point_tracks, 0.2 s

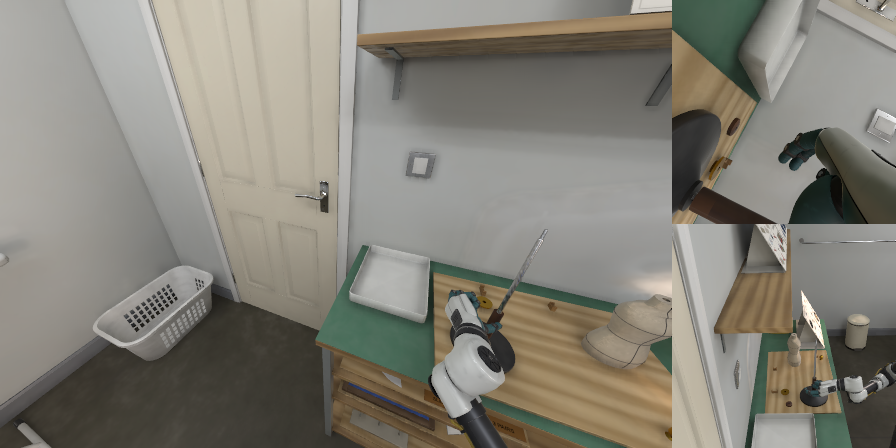R 375 227 591, 87 1 48, -43 -46 78, 78, tips 16 -3 124, 24 89 125, 6 90 125, -10 40 66, -22 39 60. Base. Camera 612, 1 -86 -51
0: (448.5, 318.2, 0.533)
1: (495.3, 324.2, 0.553)
2: (461.2, 295.9, 0.629)
3: (0.016, -0.003, 0.124)
4: (0.024, 0.089, 0.125)
5: (0.006, 0.090, 0.125)
6: (-0.010, 0.040, 0.066)
7: (-0.022, 0.039, 0.060)
base: (0.000, 0.000, 0.000)

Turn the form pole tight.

0: (460.4, 322.2, 0.524)
1: (504.5, 325.9, 0.550)
2: (473.9, 301.0, 0.614)
3: (0.015, 0.013, 0.125)
7: (-0.021, 0.039, 0.060)
